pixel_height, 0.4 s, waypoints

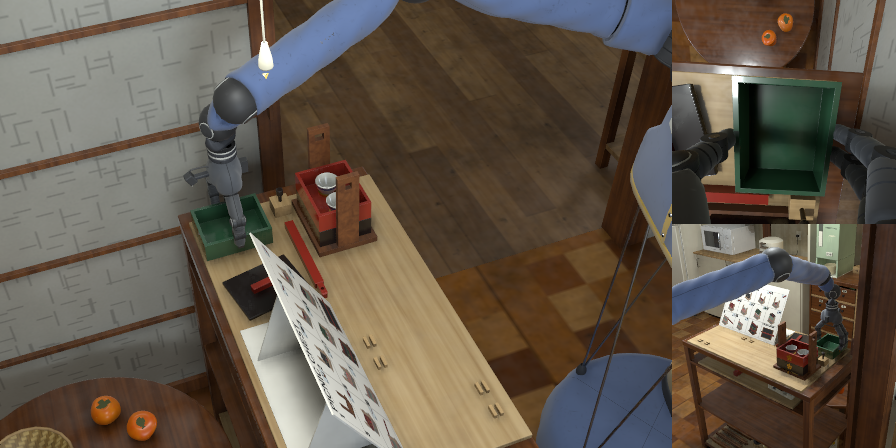R -245 1410 1461, 0 100 0, -36 0 93, 114, tips 0 -69 177, 15 67 178, -15 67 179. Base. Camera 1478, -1 70 71, 100 1 0

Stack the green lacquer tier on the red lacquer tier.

R228206099500500501485t500520500i500484500m500484500 B500500500
